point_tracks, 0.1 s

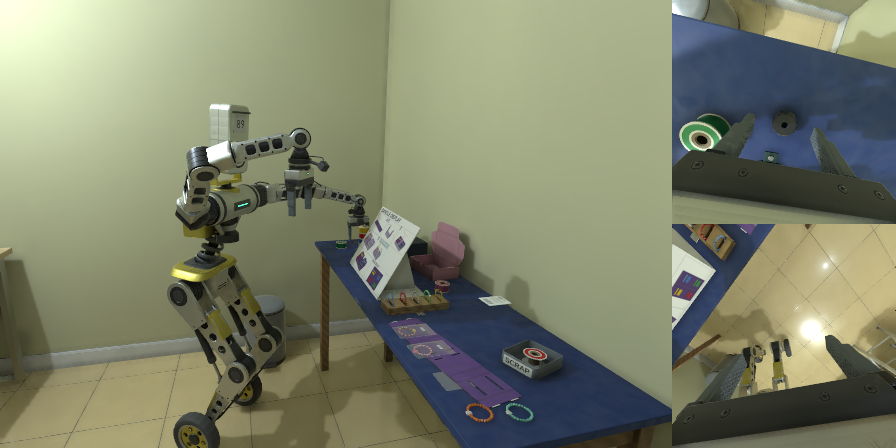R -108 -47 1185, -1 97 23, -32 21 -92, 110. L 119 78 2110, -2 97 23, 97 -4 23, 78. Base. Camera 589, 1 -97 -23
0: (299.1, 167.9, 1.157)
1: (307.6, 203.9, 1.245)
2: (290.4, 211.5, 1.125)
10: (357.6, 215.7, 2.083)
11: (365.5, 236.9, 2.121)
12: (348.2, 237.8, 2.099)
base: (0.000, 0.000, 0.000)

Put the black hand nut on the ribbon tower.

0: (299.0, 167.9, 1.157)
1: (307.6, 203.9, 1.245)
2: (290.4, 211.5, 1.125)
10: (357.4, 218.8, 2.086)
11: (365.5, 239.9, 2.125)
12: (348.1, 240.8, 2.103)
